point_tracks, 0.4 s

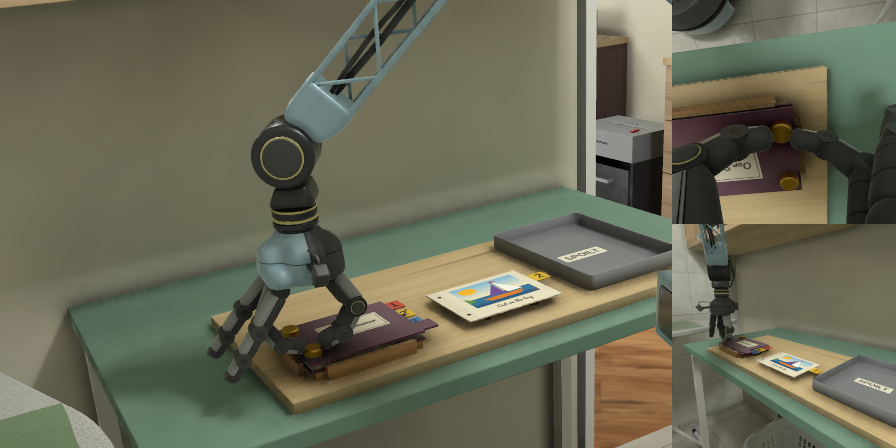R -35 169 1166, 10 95 31, -96 17 -23, 16, tips 0 -23 159, 30 112 167, 0 16 161, -30 124 157. Camera 574, -9 -95 -31
0: (300.0, 264.8, 1.129)
1: (322.4, 343.7, 1.171)
2: (296.7, 349.3, 1.162)
3: (0.000, -0.023, 0.159)
4: (0.030, 0.112, 0.167)
5: (0.000, 0.016, 0.161)
6: (-0.030, 0.124, 0.157)

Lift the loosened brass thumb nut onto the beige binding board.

0: (301.5, 265.5, 1.127)
1: (314.5, 343.9, 1.173)
2: (307.1, 351.0, 1.155)
3: (0.000, -0.016, 0.155)
5: (0.000, 0.005, 0.154)
